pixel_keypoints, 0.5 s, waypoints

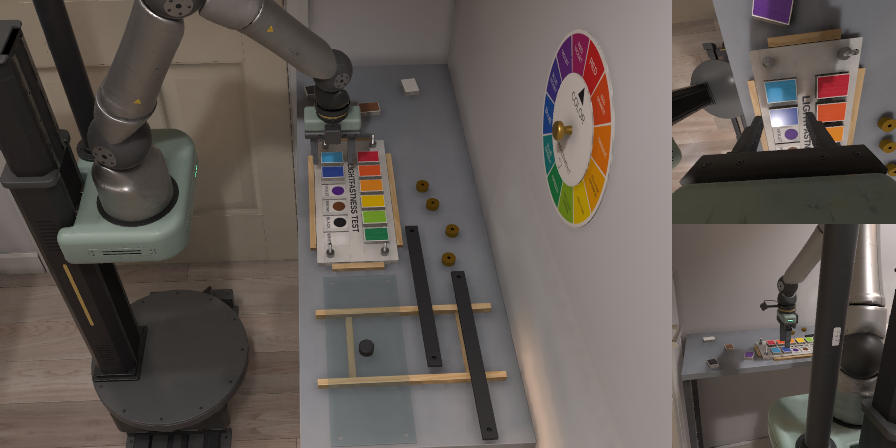R -7 -140 1508, 0 65 76, 100 -2 1, 61. Base. Camera 1103, 0 -66 -75

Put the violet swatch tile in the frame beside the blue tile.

R494267544478331545511338537 B500500500
